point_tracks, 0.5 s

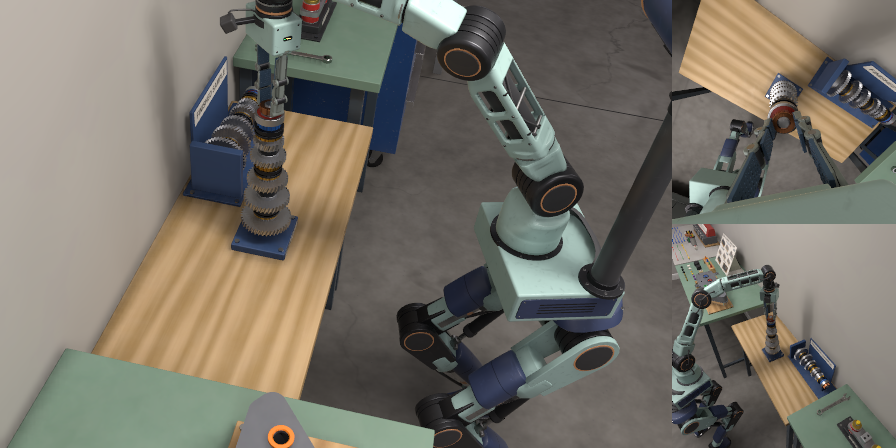R -125 -238 1376, -9 73 68, -58 -59 56, 34. Base. Camera 1136, 9 -73 -68
0: (271.5, 41.7, 1.295)
1: (277.1, 105.3, 1.362)
2: (262.1, 91.3, 1.391)
base: (0.000, 0.000, 0.000)

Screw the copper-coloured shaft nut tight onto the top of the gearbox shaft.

0: (271.5, 41.3, 1.294)
1: (263.6, 104.0, 1.359)
2: (275.5, 92.1, 1.392)
